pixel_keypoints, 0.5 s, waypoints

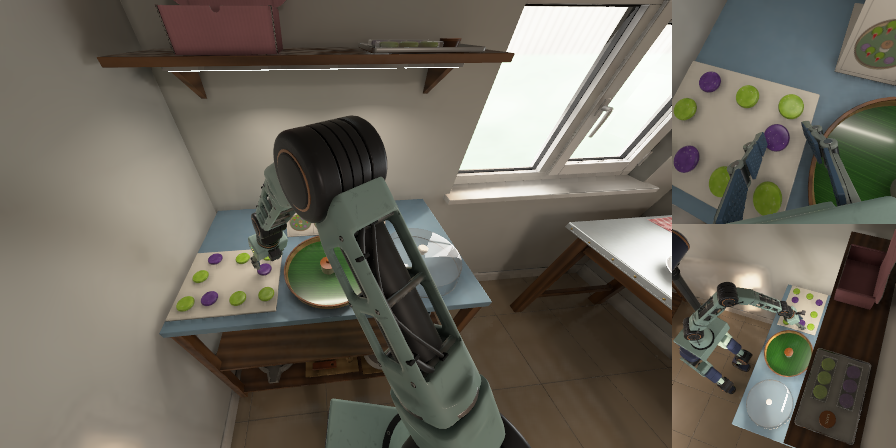R -239 123 782, -27 46 85, 78 -41 47, 63. Camera 672, 0 -75 -66

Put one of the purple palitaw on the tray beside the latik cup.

R427540507415567507438549506
